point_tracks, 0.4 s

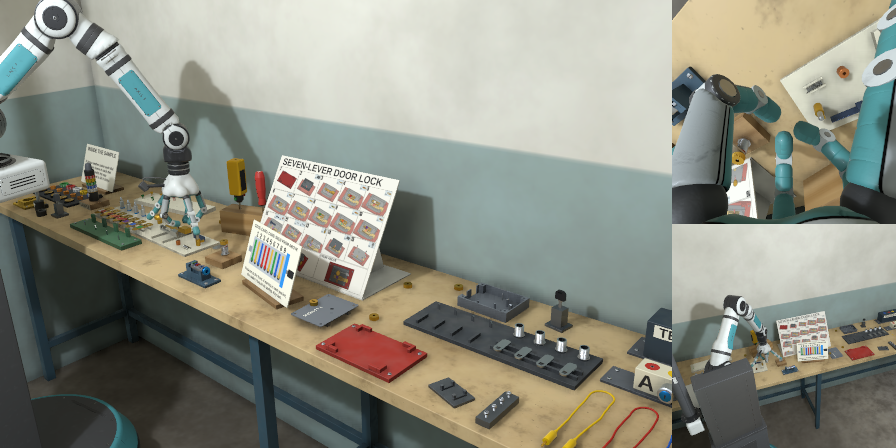R -430 2 1927, 1 95 30, 67 -23 71, 20, tips 0 -19 132, 110 -35 132, 10 14 132, -10 14 132, -110 -35 132. Base. Camera 750, -5 -94 -35
0: (179.0, 182.4, 1.891)
1: (176.5, 225.5, 1.913)
2: (188.2, 222.2, 1.941)
3: (0.000, -0.019, 0.132)
4: (0.110, -0.035, 0.132)
5: (0.010, 0.014, 0.132)
6: (-0.010, 0.014, 0.132)
7: (-0.110, -0.035, 0.132)
base: (0.000, 0.000, 0.000)

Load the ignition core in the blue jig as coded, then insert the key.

0: (172.8, 173.2, 1.983)
1: (169.3, 214.5, 2.000)
2: (180.5, 212.0, 2.030)
3: (0.000, -0.018, 0.132)
4: (0.113, -0.037, 0.129)
7: (-0.113, -0.036, 0.129)
